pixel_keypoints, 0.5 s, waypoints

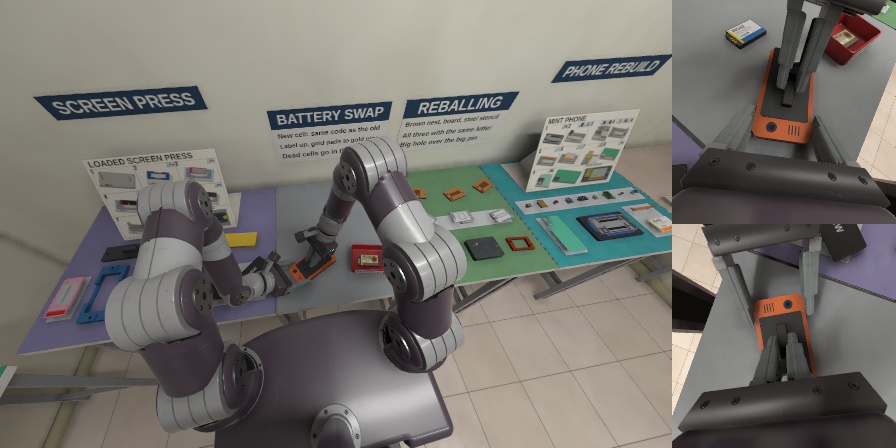R -82 124 755, -38 72 58, -63 -66 41, 14. L -126 165 754, 59 -2 80, 63 63 -45, 77. Base. Camera 731, 0 -58 -81

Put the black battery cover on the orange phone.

R488516517477557510473551503 L432584500469586504455557497 B500500500
